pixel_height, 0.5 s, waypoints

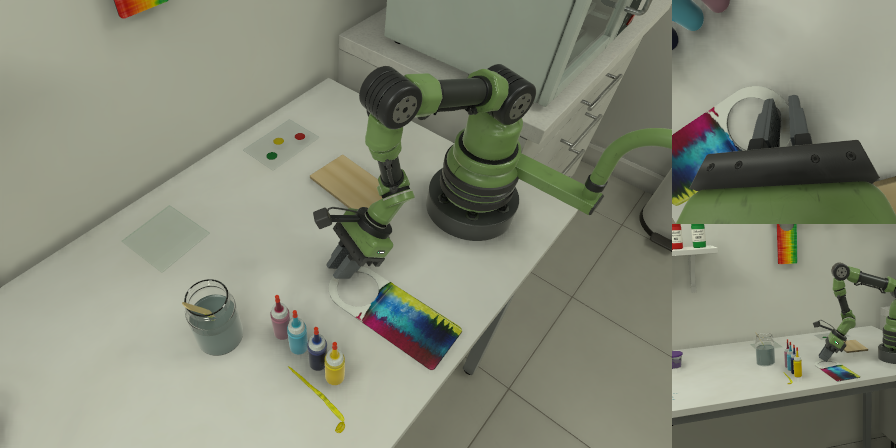R 9 754 532, -51 82 -28, -48 0 88, 15. Camera 775, 0 76 64, 100 0 0

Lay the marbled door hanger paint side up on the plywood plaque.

R324252053499479499498
